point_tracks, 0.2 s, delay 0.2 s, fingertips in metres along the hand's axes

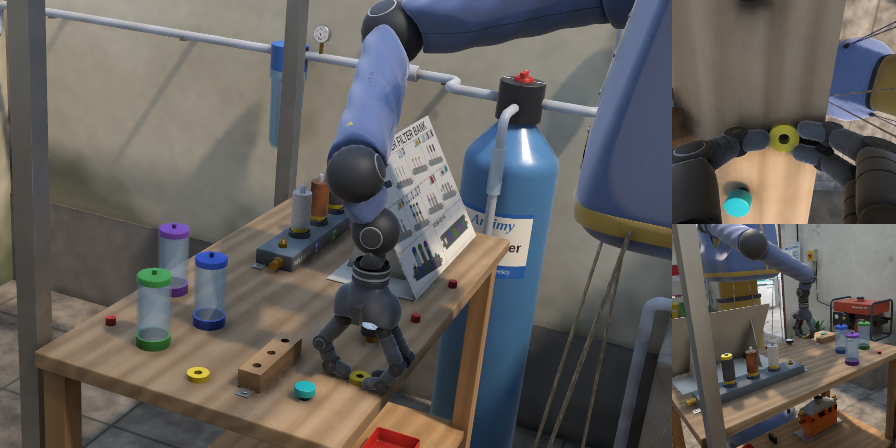R 38 256 1607, -9 93 34, 91 21 -35, 28, tips 0 -28 158, 15 25 159, -15 21 160. Base. Camera 798, 8 -93 -35
0: (365.6, 313.5, 1.566)
1: (345.0, 375.9, 1.616)
2: (372.0, 383.7, 1.599)
3 thumb: (0.000, -0.028, 0.158)
4 index: (0.015, 0.025, 0.159)
5 middle: (-0.015, 0.021, 0.160)
base: (0.000, 0.000, 0.000)

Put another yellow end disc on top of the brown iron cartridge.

0: (365.6, 310.7, 1.565)
1: (349.7, 374.5, 1.612)
2: (367.2, 379.6, 1.601)
3 thumb: (0.000, -0.023, 0.157)
4 index: (0.015, 0.022, 0.158)
5 middle: (-0.015, 0.019, 0.159)
